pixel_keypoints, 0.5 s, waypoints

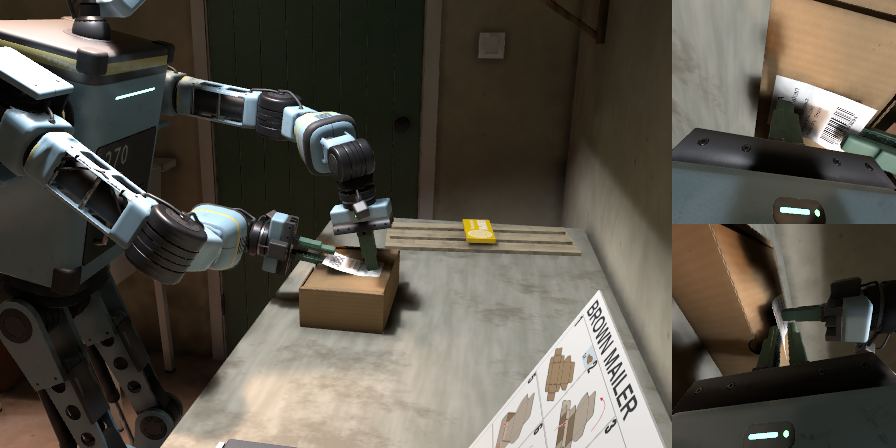R -16 61 1323, 97 23 -4, 20 -92 -33, 12. L 69 77 1308, 20 94 28, -96 13 25, 0. Base. Camera 556, 0 -95 -30

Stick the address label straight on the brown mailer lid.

R415517499471549499475527499 L523476502528564503540562502 B500500500
